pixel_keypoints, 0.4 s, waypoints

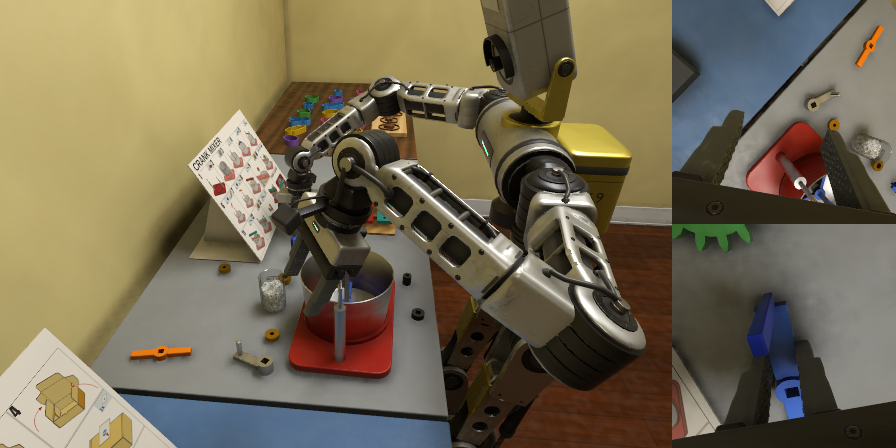R -98 23 1305, -1 91 40, 100 5 -8, 21. L -45 86 642, -38 77 52, -42 -64 64, 64. Base. Camera 705, 0 -86 -52

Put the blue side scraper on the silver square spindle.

R471395401468463404475464405 L500491500 B500500500
